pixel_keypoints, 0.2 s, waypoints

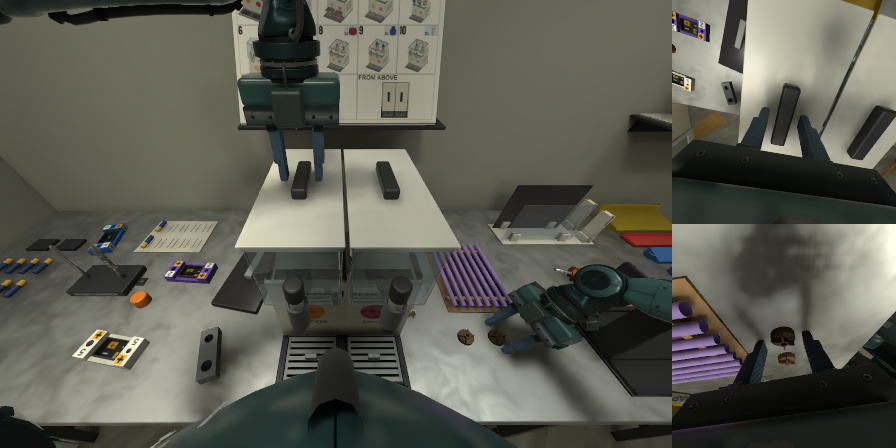R 369 250 505, -48 69 54, 9 66 -75, 50. L -52 -79 334, 0 75 66, 100 0 0, 40. Base. Head 0 41. Camera 532, 0 -75 -66

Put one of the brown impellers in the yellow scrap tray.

R715626500657653473666675529 L454278501485420500445420500 B500500500 E500500
